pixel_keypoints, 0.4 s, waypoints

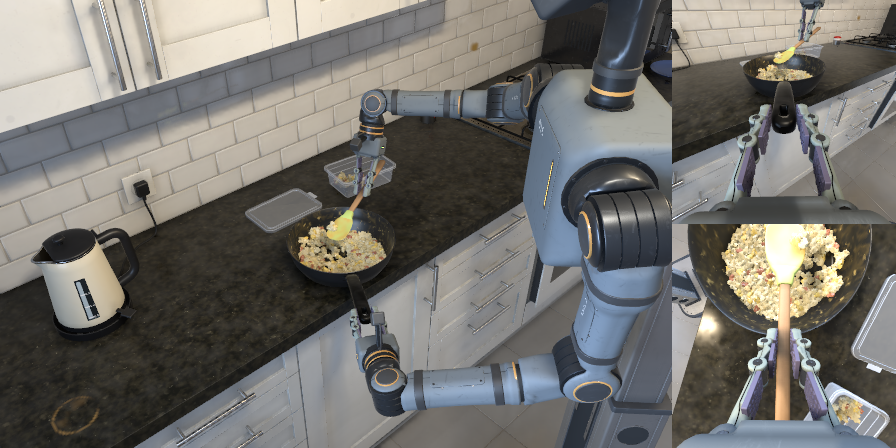R 71 -95 1582, -13 94 31, -87 -26 41, 15. L 62 194 1237, -15 -44 89, 99 -12 10, 30. Camera 999, -4 -81 -59

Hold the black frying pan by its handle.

R528409493525475496519472492 L540690500533636499524638502
